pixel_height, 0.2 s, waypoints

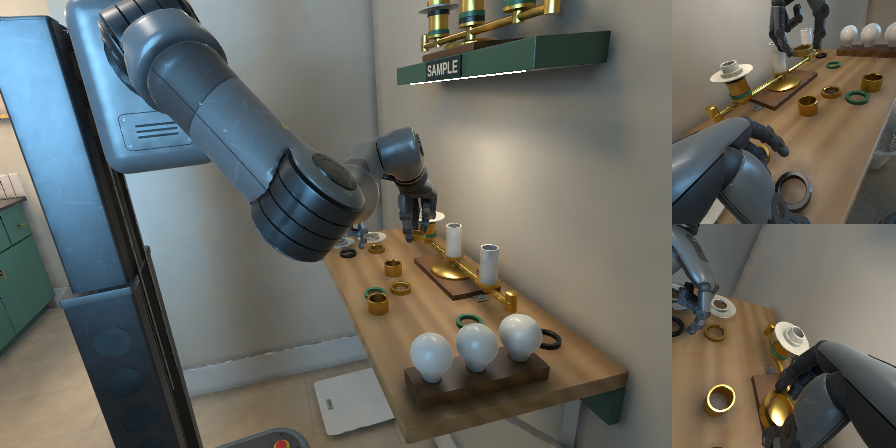R 148 298 779, -1 100 0, 52 0 85, 41, tips 16 15 123, 26 72 125, 6 72 125, -13 41 58. L -2 387 957, -17 91 -37, -94 -4 33, 47, tips 16 -3 123, 27 -89 124, 6 -44 75, -13 -40 66. Base. Camera 421, -3 33 94, 100 9 0

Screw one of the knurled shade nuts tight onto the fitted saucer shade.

R413214142500490500485t501506500i500496500m500496499r500500500 L347242034500500500499t500500500i500501500m500500500r500500500
